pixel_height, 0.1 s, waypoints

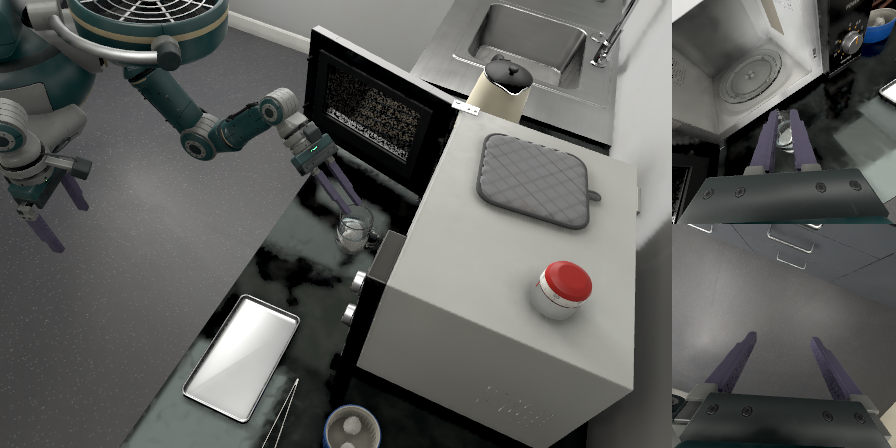R -373 712 555, 10 99 7, -15 8 -98, 80. L 120 706 656, 67 56 -49, -71 27 -65, 17. Camera 843, 10 76 65, 99 -13 0

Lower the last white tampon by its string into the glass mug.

R068223133 L338184161500500500540
